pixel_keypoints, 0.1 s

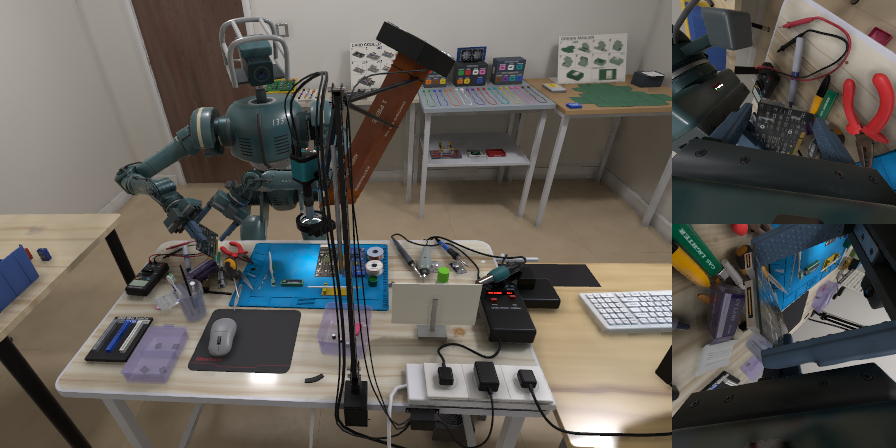R -401 46 1150, 64 74 -22, 70 -68 -23, 1. L -395 18 1217, -67 73 13, 68 53 51, 85. Base. Camera 771, -6 -84 -54

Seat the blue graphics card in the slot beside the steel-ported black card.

R343478500364523499366519501 L400461498 B500500500
